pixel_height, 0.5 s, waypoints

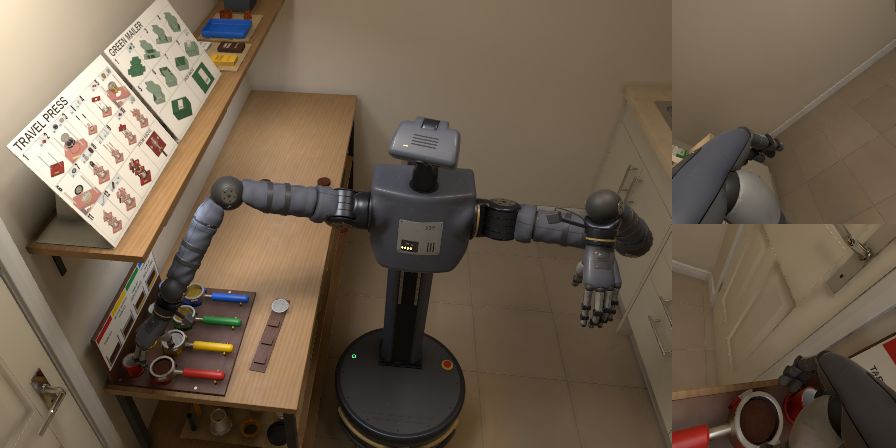R -528 1342 947, 0 100 0, -73 0 -68, 66, tips 15 6 125, 24 87 125, 6 87 125, -10 40 66, -21 39 59. L 543 956 815, 0 100 0, 12 0 99, 96, tips 15 12 123, 21 -106 124, 4 -106 125, -13 -107 122, -28 -104 102. Base. Camera 1440, -1 66 75, 100 1 0

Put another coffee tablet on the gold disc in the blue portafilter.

R164327149507499502501t500500500i500500500m500500500r500500500l500500500 L580300484 B500500500
